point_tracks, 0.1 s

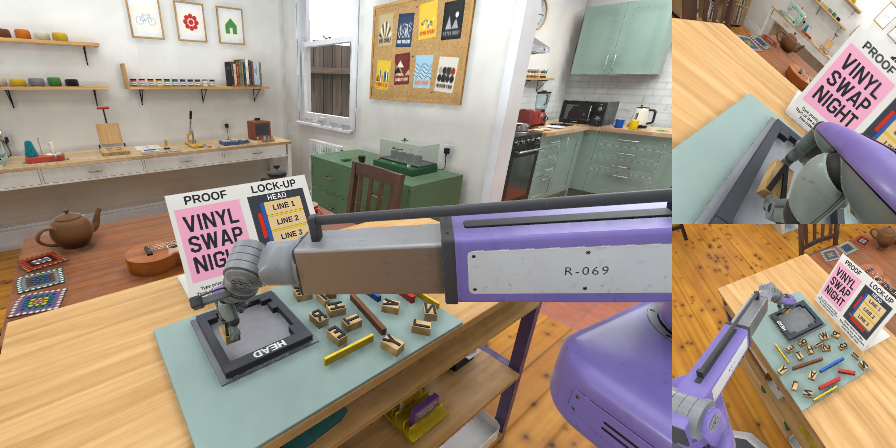R -224 219 730, -1 92 38, -56 -32 76, 16, tips 15 22 122, 15 75 123, 7 32 73, -8 29 67, -17 31 59. Base. Camera 550, 1 -92 -38
0: (222.1, 278.0, 0.684)
1: (231.4, 332.3, 0.716)
2: (225.7, 322.8, 0.744)
3: (0.015, 0.022, 0.122)
4: (0.015, 0.075, 0.123)
5: (0.007, 0.032, 0.073)
6: (-0.008, 0.029, 0.067)
7: (-0.017, 0.031, 0.059)
base: (0.000, 0.000, 0.000)

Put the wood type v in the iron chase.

0: (222.9, 280.7, 0.687)
1: (230.5, 332.6, 0.724)
2: (227.1, 327.0, 0.740)
3: (0.016, 0.034, 0.120)
4: (0.016, 0.064, 0.122)
6: (-0.008, 0.029, 0.066)
7: (-0.016, 0.031, 0.060)
